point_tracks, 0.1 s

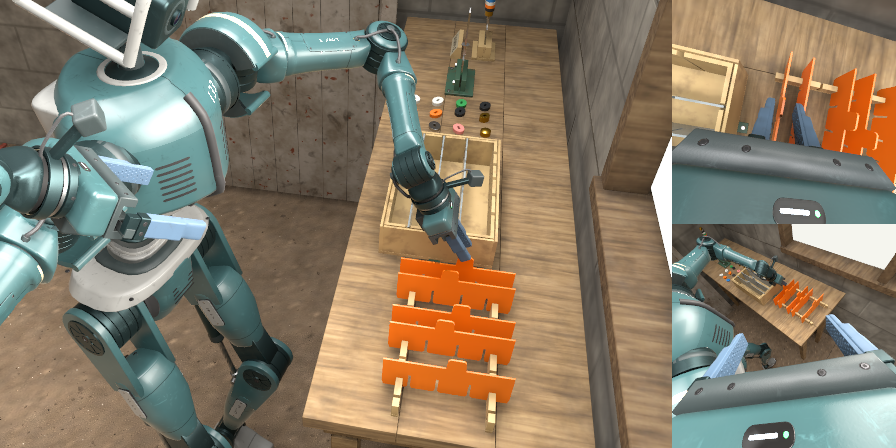R -189 -26 755, 64 9 76, 62 52 -58, 110. L 243 46 1296, 52 70 50, -19 66 -73, 26. Base. Camera 1031, 0 -74 -67
0: (62.0, 185.2, 0.664)
1: (137.7, 171.9, 0.793)
2: (193.9, 230.6, 0.717)
10: (434.9, 202.5, 1.236)
11: (462.4, 255.9, 1.279)
12: (463.8, 239.2, 1.313)
base: (0.000, 0.000, 0.000)

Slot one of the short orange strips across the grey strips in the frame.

0: (62.3, 185.2, 0.664)
1: (138.0, 171.9, 0.793)
2: (194.2, 230.6, 0.717)
10: (436.6, 211.7, 1.251)
11: (464.0, 264.0, 1.293)
12: (465.4, 247.3, 1.327)
